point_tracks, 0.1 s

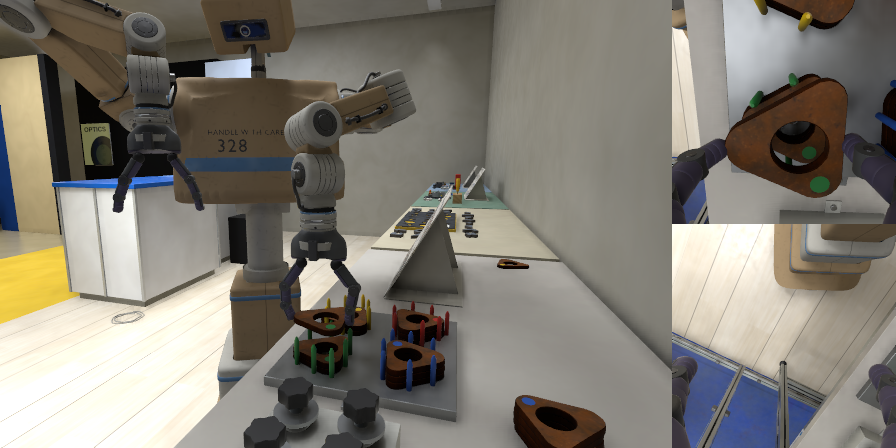R -339 -38 731, 0 99 17, 99 -3 15, 126, tips 0 -74 146, 0 74 147. L -28 152 642, 0 99 17, 98 3 -22, 85, tips 0 51 146, 0 -50 147. Base. Camera 352, 0 -99 -17
0: (153.3, 139.5, 0.711)
1: (117.8, 204.2, 0.720)
2: (198.2, 202.6, 0.742)
3: (0.000, -0.074, 0.146)
4: (0.000, 0.074, 0.147)
10: (317.6, 243.8, 0.622)
11: (348.9, 315.9, 0.631)
12: (288.9, 310.6, 0.654)
13: (0.000, 0.051, 0.146)
14: (0.000, -0.050, 0.147)
base: (0.000, 0.000, 0.000)

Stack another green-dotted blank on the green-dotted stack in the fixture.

0: (153.4, 139.5, 0.711)
1: (117.9, 204.2, 0.720)
2: (198.3, 202.6, 0.742)
10: (316.3, 253.1, 0.622)
11: (343.4, 324.6, 0.633)
12: (292.0, 319.8, 0.652)
13: (0.000, 0.030, 0.145)
14: (0.000, -0.020, 0.144)
